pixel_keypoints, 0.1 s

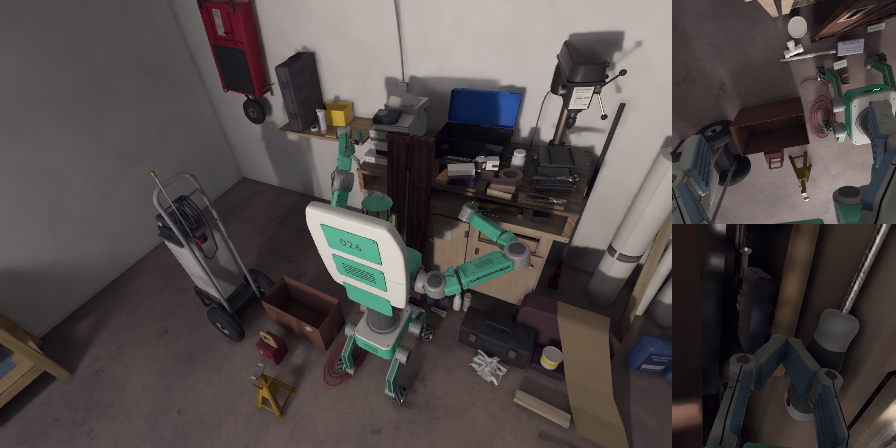R 779 -104 1881, 51 -24 83, -8 94 32, 0. L 83 -339 1971, 17 74 66, 83 26 -50, 116. Base. Camera 1332, -16 -73 -66

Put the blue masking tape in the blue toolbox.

R638479494642470494642475494 L510386500523416500503410500 B500500500
